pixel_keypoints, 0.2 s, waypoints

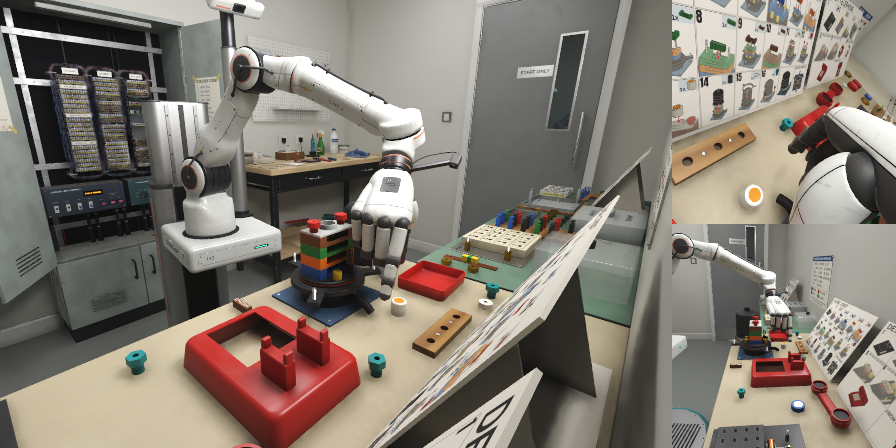R 110 92 665, -1 96 29, -32 27 -91, 100, tips 21 -16 175, 22 148 176, 9 62 107, -14 57 94, -30 55 84. Base. Camera 361, 1 -96 -29

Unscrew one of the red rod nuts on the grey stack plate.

R560477501560553493550585511t500512502i499493502m500499499r500500500l500500500
